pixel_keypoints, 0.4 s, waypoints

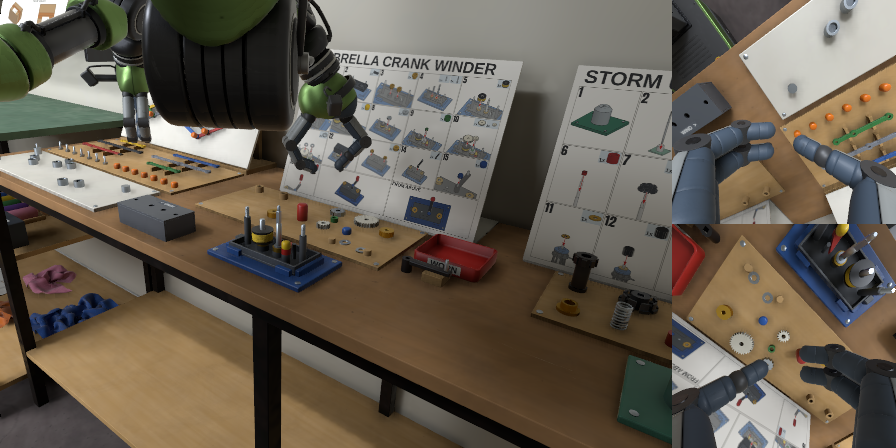R -17 -85 740, -4 93 37, -97 5 -24, 30, tips 0 -24 129, 12 23 131, -12 23 131. L -368 -157 865, -5 93 37, -30 -36 88, 17, tips 0 18 129, 12 -17 131, -12 -17 131. Base. Camera 302, 5 -93 -37

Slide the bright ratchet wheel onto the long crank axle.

R505327600515431587489430603t500500500i500500500m500499500 L299277500307373497305378503t500500499i500499499m500500500 B500500500
